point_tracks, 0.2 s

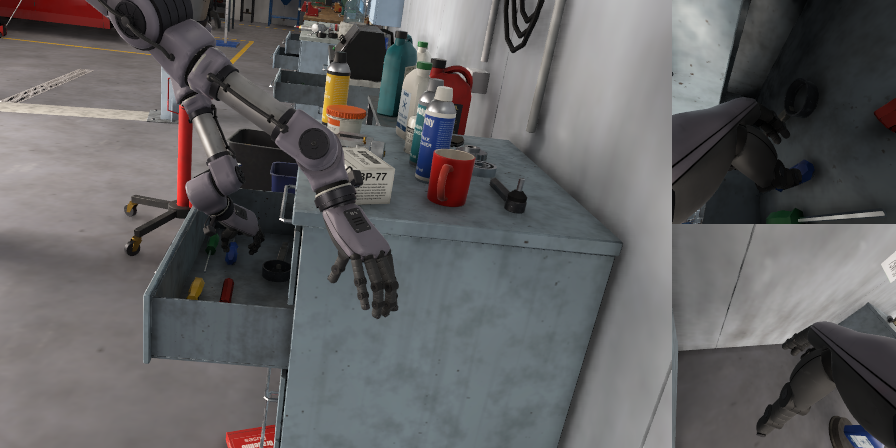R 39 105 992, -11 92 37, 72 33 -61, 96, tips 15 -12 123, 26 105 124, 5 106 125, -16 106 122, -40 102 103. L -249 63 1628, -24 64 73, -95 -2 -30, 48, tips 15 -16 124, 23 -78 126, 5 -78 125, -11 -40 67, -27 -37 60. Base. Camera 739, 11 -92 -37
0: (369.7, 218.9, 0.948)
1: (333.1, 275.5, 1.027)
2: (388.0, 304.7, 0.956)
3: (0.015, -0.012, 0.123)
4: (0.026, 0.105, 0.124)
5: (0.005, 0.106, 0.125)
6: (-0.016, 0.106, 0.122)
7: (-0.040, 0.102, 0.103)
10: (244.8, 217.1, 1.541)
11: (225.3, 247.2, 1.618)
12: (251.5, 247.3, 1.638)
13: (0.015, -0.016, 0.124)
14: (0.023, -0.078, 0.126)
15: (0.005, -0.078, 0.125)
16: (-0.011, -0.040, 0.067)
17: (-0.027, -0.037, 0.060)
base: (0.000, 0.000, 0.000)

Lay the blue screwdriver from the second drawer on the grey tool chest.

0: (369.7, 218.9, 0.948)
1: (333.0, 275.5, 1.027)
2: (388.0, 304.7, 0.956)
10: (244.4, 215.5, 1.554)
11: (222.4, 244.9, 1.628)
12: (248.1, 244.1, 1.655)
13: (0.015, -0.015, 0.124)
14: (0.024, -0.078, 0.126)
15: (0.005, -0.079, 0.125)
16: (-0.011, -0.040, 0.066)
